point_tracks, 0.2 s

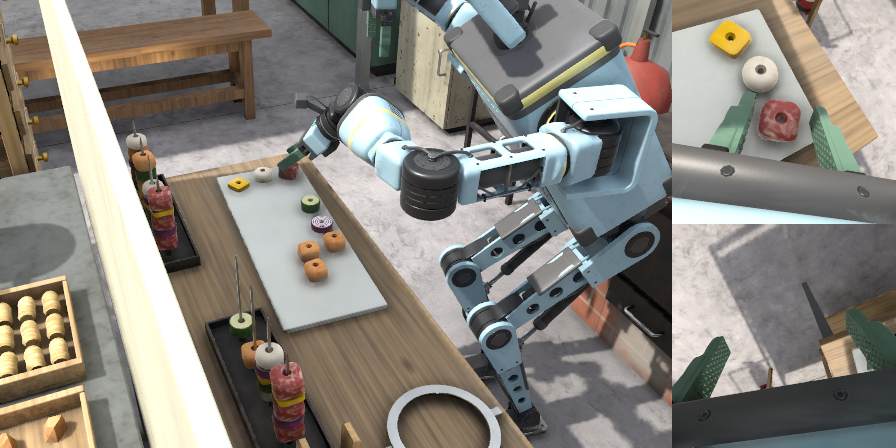R 95 -417 1607, -2 81 59, 20 58 -79, 110. L -102 -144 1525, -69 44 57, 27 -57 77, 52. Base. Camera 848, 2 -81 -59
0: (379.6, -12.4, 1.536)
1: (369.9, 29.9, 1.658)
2: (383.6, 51.5, 1.555)
10: (325.8, 127.7, 1.456)
11: (293.1, 148.2, 1.553)
12: (282.3, 164.8, 1.497)
base: (0.000, 0.000, 0.000)

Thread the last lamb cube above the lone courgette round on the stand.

0: (379.7, -12.4, 1.535)
1: (369.9, 29.9, 1.658)
2: (383.7, 51.5, 1.555)
10: (325.9, 130.1, 1.460)
11: (293.0, 150.5, 1.556)
12: (282.5, 167.3, 1.500)
